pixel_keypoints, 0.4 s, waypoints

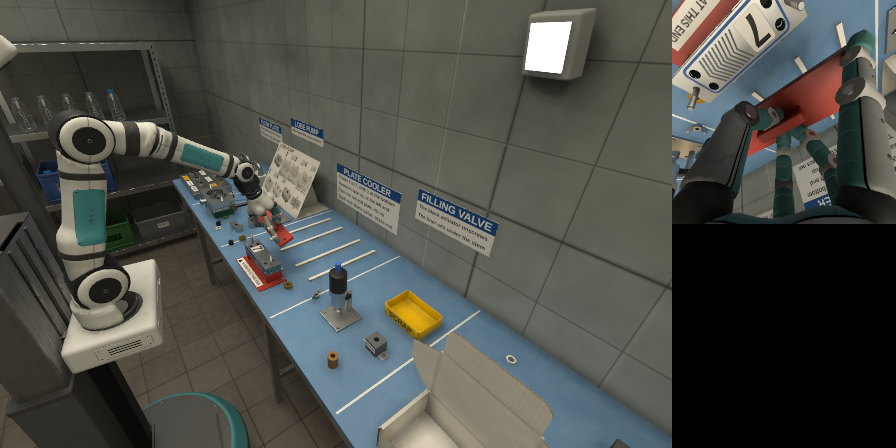R -235 -1 1192, 27 67 69, 77 -58 26, 9, tips 0 -14 146, 94 -31 144, 7 9 146, -7 9 145, -89 -29 145. Base. Camera 786, 0 -86 -51

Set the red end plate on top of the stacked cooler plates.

R416466503418513478427508488t500528479i505498496m495477484r506478485l500500500 B500500500
